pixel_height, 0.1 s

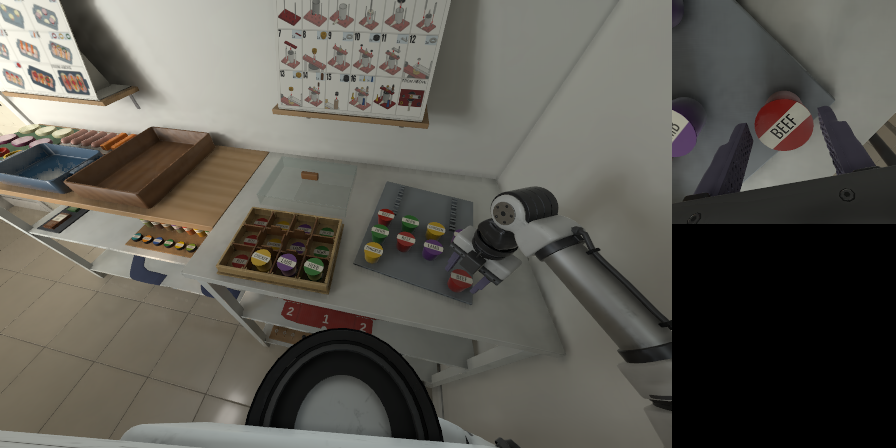R 298 478 250, 0 100 0, 56 -1 -83, 58. Base. Camera 534, 0 76 65, 100 0 0

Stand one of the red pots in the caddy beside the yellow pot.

R461277051500500500488
